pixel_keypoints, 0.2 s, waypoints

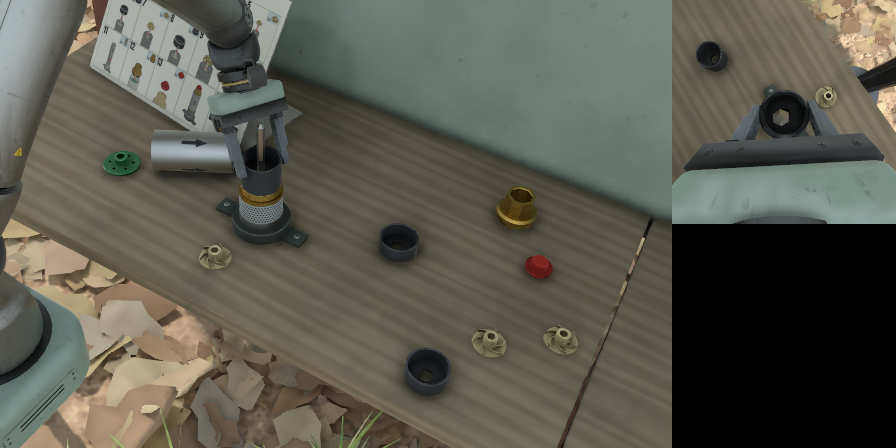R -117 -97 1253, 21 93 32, -86 33 -40, 65. Base. Camera 967, 6 -70 -71

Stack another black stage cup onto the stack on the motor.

R408298500453395503398422498
